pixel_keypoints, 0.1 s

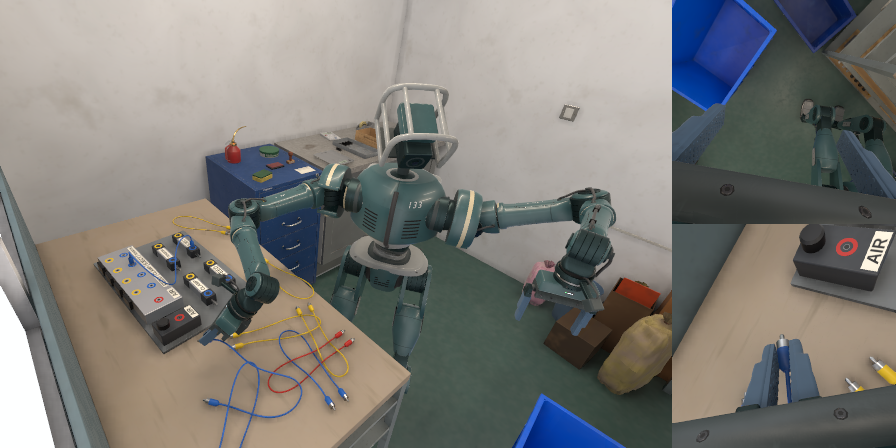R -316 278 872, -71 63 30, 9 -33 94, 12. L 484 223 815, -8 85 52, -95 -23 21, 110. Base. Camera 817, 8 -85 -52

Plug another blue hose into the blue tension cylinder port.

R387584534361636540365630527 L730584500 B500500500
